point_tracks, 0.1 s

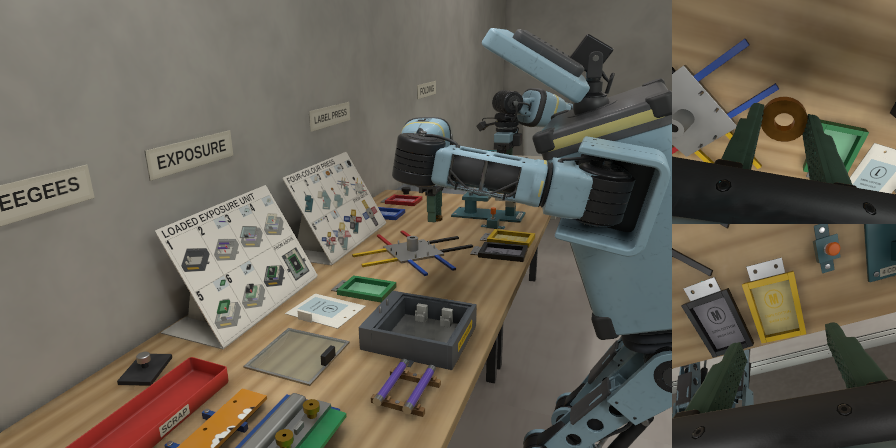R 534 -173 1663, 6 95 31, 51 -30 81, 72. L 263 -24 1403, 7 95 31, -48 30 -83, 36. Base. Camera 609, -6 -95 -31
0: (505.4, 130.2, 1.625)
1: (500.1, 171.5, 1.625)
2: (507.5, 165.2, 1.700)
10: (433.2, 170.1, 1.366)
11: (430.2, 217.2, 1.379)
12: (437.0, 211.2, 1.426)
base: (0.000, 0.000, 0.000)

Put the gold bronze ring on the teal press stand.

0: (505.2, 130.4, 1.626)
1: (499.9, 171.6, 1.626)
2: (507.4, 165.3, 1.701)
10: (433.2, 170.0, 1.367)
11: (430.7, 216.6, 1.384)
12: (436.3, 211.6, 1.423)
base: (0.003, -0.035, 0.000)
